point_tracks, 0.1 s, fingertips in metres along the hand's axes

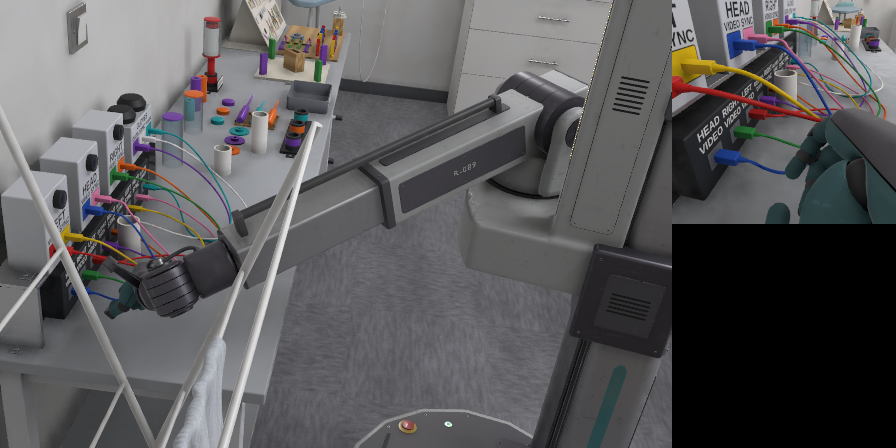R -381 135 1344, -70 54 47, 15 -53 83, 8, tips 17 28 104, 18 67 105, 6 36 87, -9 31 78, -18 32 70. Base. Camera 874, 10 -87 -48
0: (155.9, 265.5, 1.287)
1: (111.7, 306.0, 1.332)
2: (118.0, 295.8, 1.356)
3 thumb: (0.017, 0.028, 0.104)
4 index: (0.018, 0.067, 0.105)
5 middle: (0.006, 0.036, 0.087)
6 ring: (-0.009, 0.031, 0.078)
7 little: (-0.018, 0.032, 0.070)
base: (0.000, 0.000, 0.000)

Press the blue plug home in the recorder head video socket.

0: (147.0, 265.5, 1.307)
1: (103.8, 305.5, 1.351)
2: (110.1, 295.6, 1.375)
4 index: (0.018, 0.068, 0.105)
5 middle: (0.007, 0.036, 0.087)
6 ring: (-0.009, 0.032, 0.077)
7 little: (-0.017, 0.032, 0.071)
